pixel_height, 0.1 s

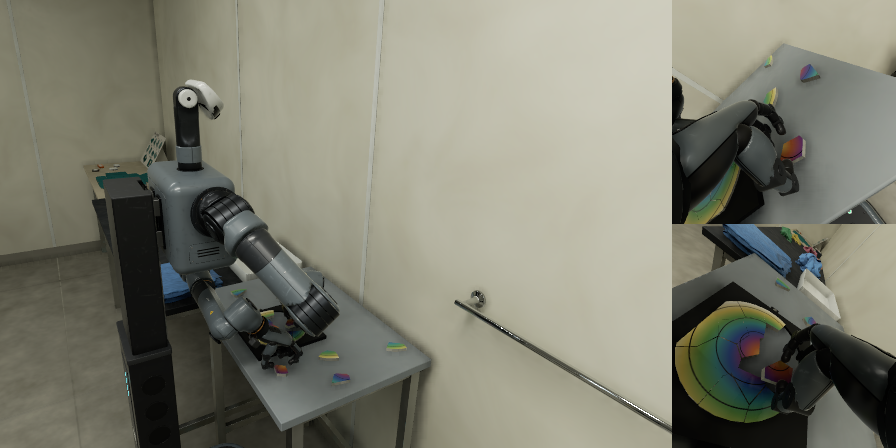R -109 815 1276, 0 100 1, -43 0 90, 15, tips 17 24 109, 26 67 109, 6 45 64, -13 42 57. L -126 835 1074, 0 100 0, -88 0 -48, 24, tips 17 -18 107, 26 -74 109, 6 -43 74, -13 -40 67. Base. Camera 854, 1 34 94, 100 -4 0

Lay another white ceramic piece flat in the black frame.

R285323034499491501485t504518491i499483492m500500499r500501499 L280364019500500500501t500500500i500500499m500500500r500500500 B500500500
